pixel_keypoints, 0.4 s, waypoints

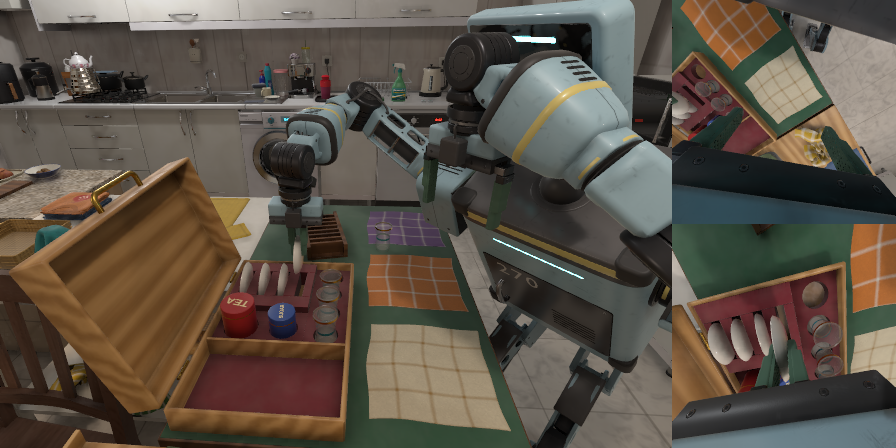R -84 57 850, 1 89 46, 100 3 -7, 12. L 192 -27 584, 1 89 46, 59 37 -72, 110. Base. Camera 1386, -1 -89 -46

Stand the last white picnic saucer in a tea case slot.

R460478508457547507468548508 L633358501 B500500500
